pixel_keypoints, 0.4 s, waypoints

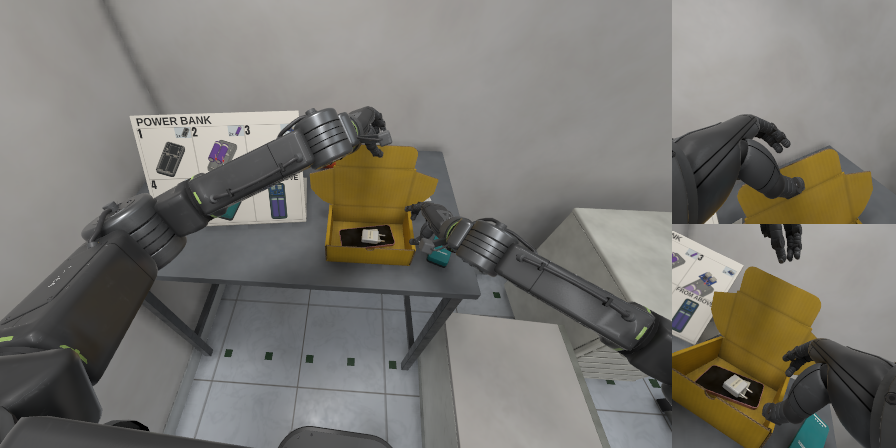R 169 10 642, -32 36 88, 3 -92 39, 55, tips 13 11 104, 20 87 105, 5 68 105, -8 34 56, -18 33 50. L 87 -167 586, 51 28 81, -5 95 -29, 42, tips 13 -13 105, 20 -66 106, 5 -68 106, -8 -34 56, -18 -33 50. Base. Head 7 50. Camera 1501, 0 -64 -77

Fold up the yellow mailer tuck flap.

R590497570561545563560504557t499505500i500499500m500495500r500500500l500500499 L514313580540383567543350560t500500500i500502500m500503500r500500500l500500500 B500500499
